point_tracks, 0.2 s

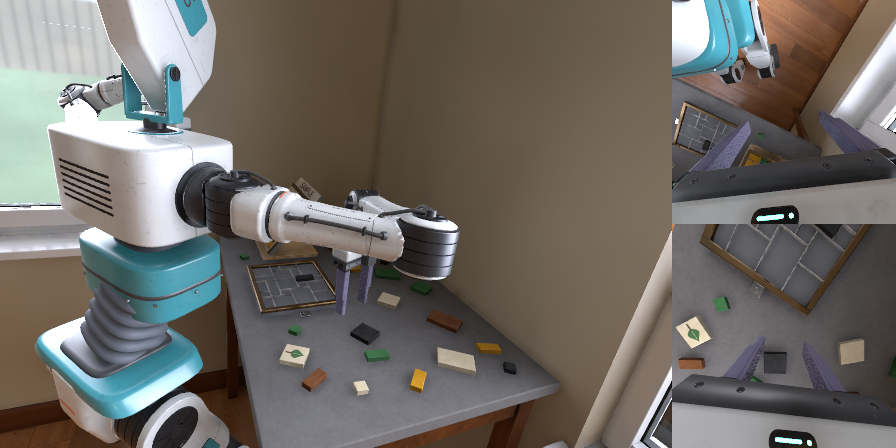R 39 194 899, -9 93 36, 69 -20 69, 70. L -464 -136 1031, -9 93 35, -84 -26 48, 128. Base. Camera 548, 9 -93 -35
0: (356.1, 258.1, 0.856)
1: (338.1, 308.2, 0.867)
2: (362.4, 295.5, 0.930)
10: (168.3, 131.5, 0.989)
11: (155.4, 169.8, 1.066)
12: (188.0, 180.2, 0.995)
base: (0.000, 0.000, 0.000)

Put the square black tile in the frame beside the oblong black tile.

0: (369.0, 268.0, 0.823)
1: (351.5, 320.9, 0.831)
2: (372.9, 305.5, 0.899)
10: (168.4, 131.4, 0.989)
11: (155.4, 169.7, 1.066)
12: (188.0, 180.1, 0.995)
